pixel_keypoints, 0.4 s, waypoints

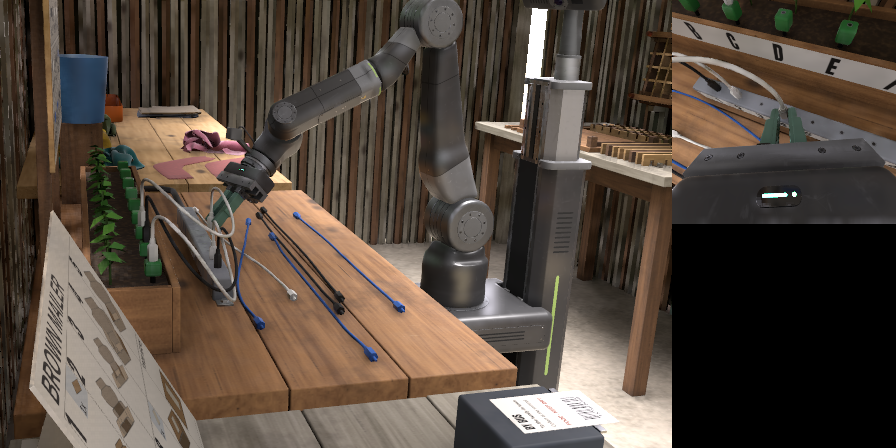R -232 -10 1544, -56 77 -31, -68 -21 71, 12. Base. Camera 1275, 5 -97 -25

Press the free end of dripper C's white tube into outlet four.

R411429497376500499370495494 B500500500
